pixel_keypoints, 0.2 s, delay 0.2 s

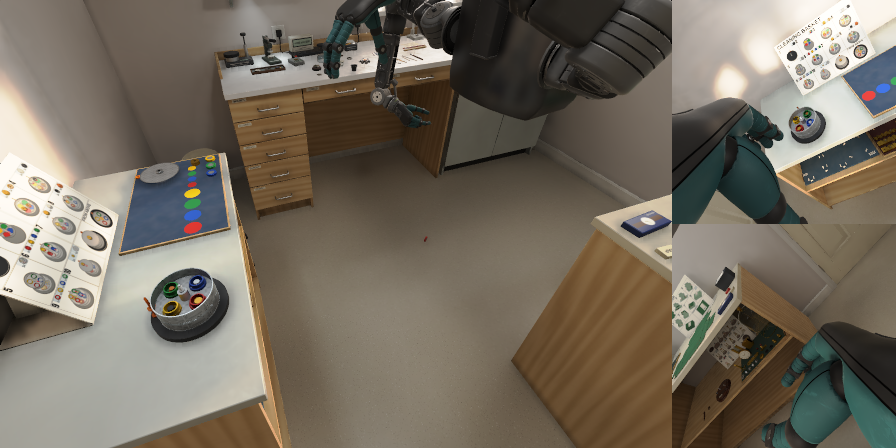R 384 -448 1420, 99 11 12, -4 87 -49, 28, tips 15 17 124, 15 77 126, 6 44 75, -10 40 66. L 40 -304 637, 4 74 67, 89 -33 31, 96, tips 15 12 123, 21 -106 124, 4 -106 125, -13 -107 122. Base. Camera 1537, -4 -74 -67

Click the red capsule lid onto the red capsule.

R562334500589333502590348498t500500500i500500500m500500500r500500500 L520147499546251499493268499 B402514376
